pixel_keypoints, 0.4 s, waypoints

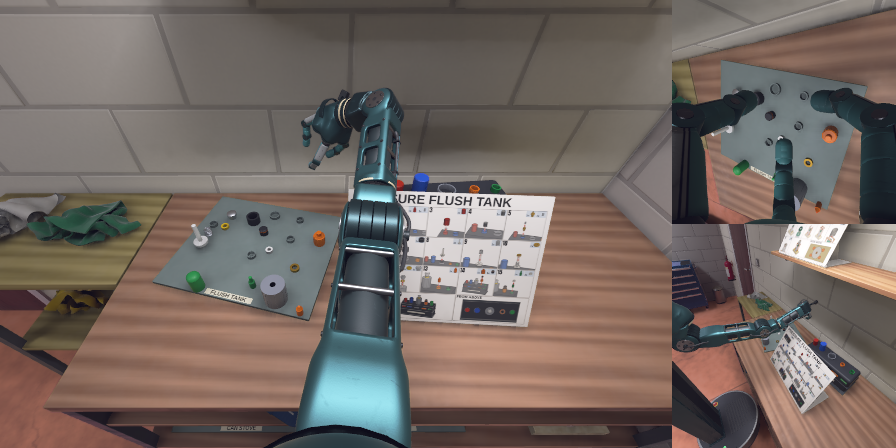R -49 -181 764, -40 37 84, 66 75 -2, 56, tips 0 -36 153, 31 18 152, -31 18 152. Base. Camera 651, 0 -71 -70

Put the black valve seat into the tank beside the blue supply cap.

R493341487465370491486407488t500500500i500500500m500500500 B500500500
